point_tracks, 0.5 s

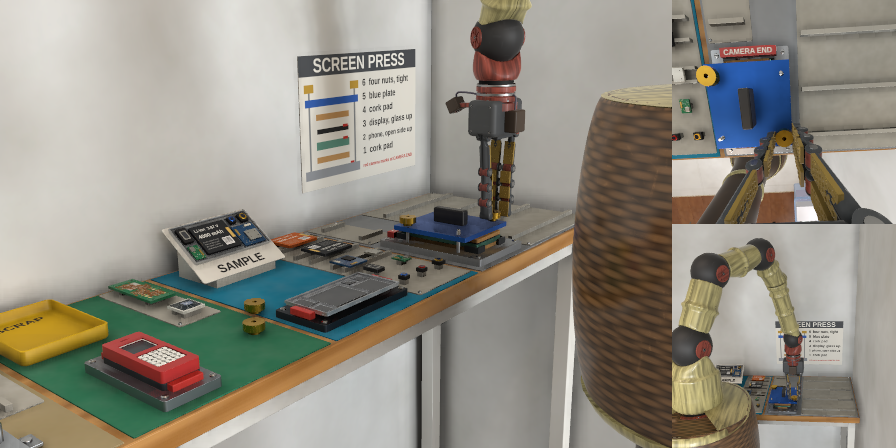R 265 -32 1285, 2 97 25, 67 -20 72, 26. Base. Camera 366, -2 -97 -25
0: (493.6, 133.8, 1.255)
1: (484.3, 206.9, 1.268)
2: (498.3, 201.9, 1.301)
base: (0.000, 0.000, 0.000)

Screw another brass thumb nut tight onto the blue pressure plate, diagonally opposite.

0: (494.3, 134.4, 1.253)
1: (477.7, 207.3, 1.269)
2: (506.0, 202.7, 1.297)
